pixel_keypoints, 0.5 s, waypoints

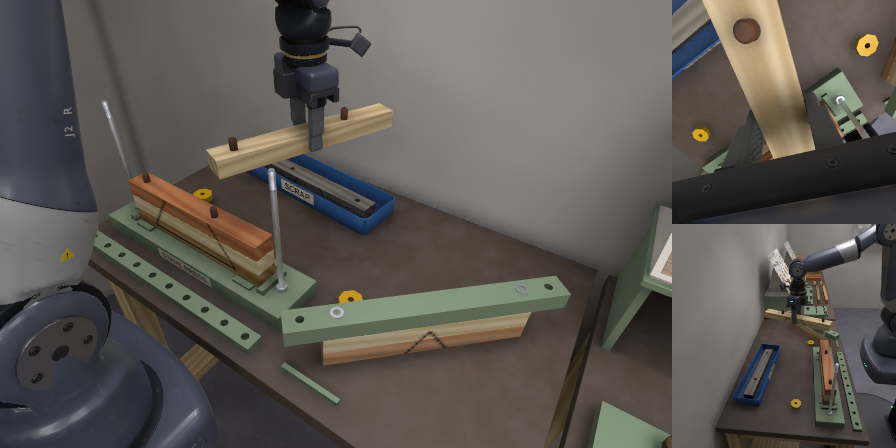R -46 -141 684, -1 78 63, 56 53 -64, 40. Base. Camera 1363, 2 -78 -62

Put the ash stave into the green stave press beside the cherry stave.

R387220445384342426414346476 B500500500
